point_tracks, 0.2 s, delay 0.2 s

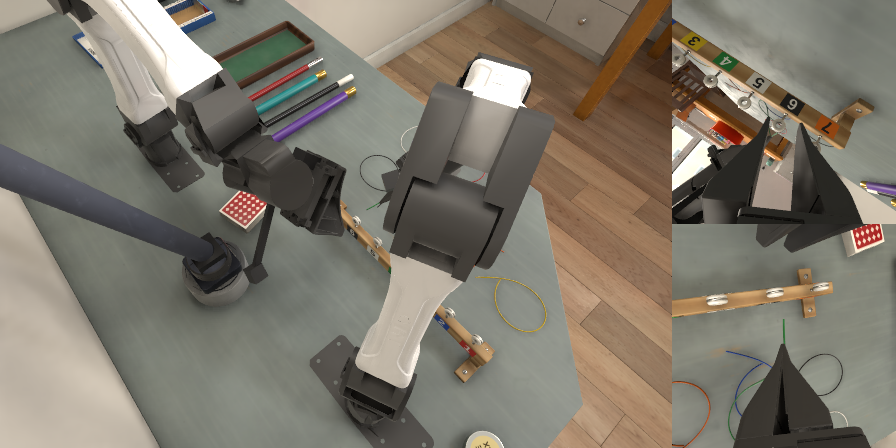R 80 -40 674, -48 37 79, -61 -79 -1, 0. L -6 6 648, 70 20 69, -59 -39 71, 28. Camera 647, 0 -51 -86
0: (434.6, 161.8, 0.579)
1: (388.4, 202.8, 0.674)
2: (380.8, 193.0, 0.674)
10: (268.7, 209.8, 0.565)
11: (322.2, 220.7, 0.665)
12: (340.2, 233.0, 0.631)

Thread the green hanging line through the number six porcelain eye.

0: (432.8, 160.4, 0.590)
1: (384.3, 206.3, 0.676)
2: (376.0, 197.1, 0.675)
10: (268.7, 209.7, 0.565)
11: (322.2, 220.7, 0.665)
12: (340.2, 232.9, 0.631)
